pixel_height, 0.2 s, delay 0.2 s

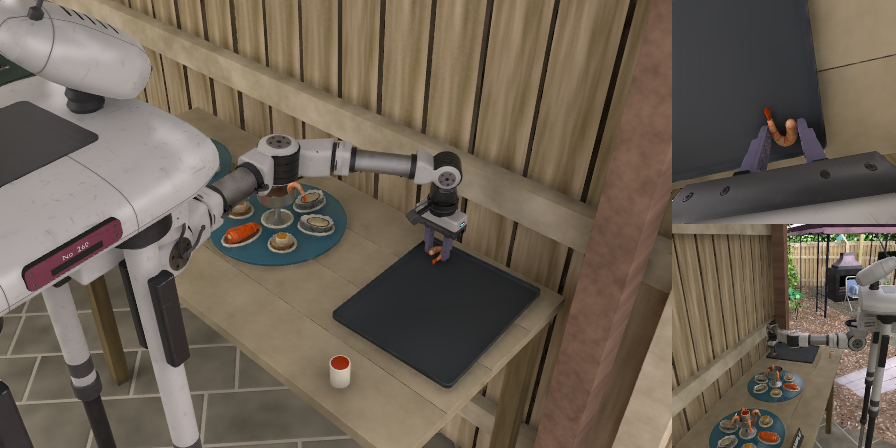R 236 1033 1288, 0 100 1, -74 -1 68, 36. Base. Camera 1051, 0 60 80, 100 0 0

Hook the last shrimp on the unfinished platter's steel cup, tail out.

R437250020501478499499 B500500500
